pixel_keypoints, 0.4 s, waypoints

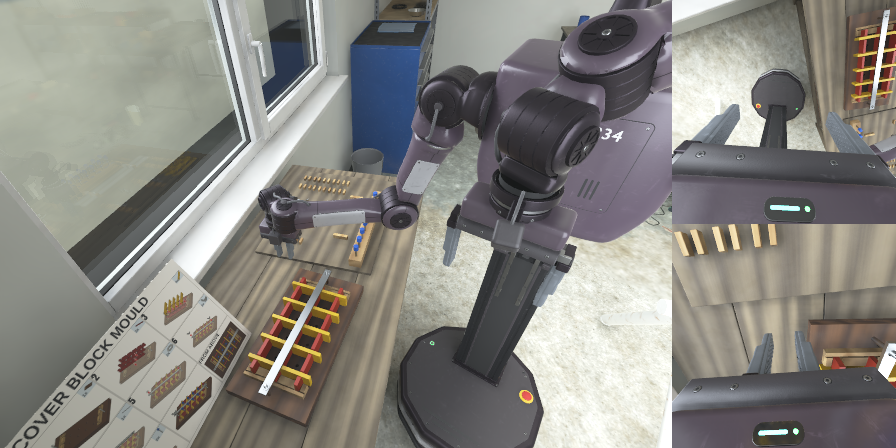R -155 90 1078, 6 75 66, 95 16 -26, 27. L 210 68 471, 6 74 66, -80 -37 48, 110. Base. Camera 854, -5 -75 -66

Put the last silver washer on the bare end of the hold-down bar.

R450461620448501612461504613 L680469500 B500500500
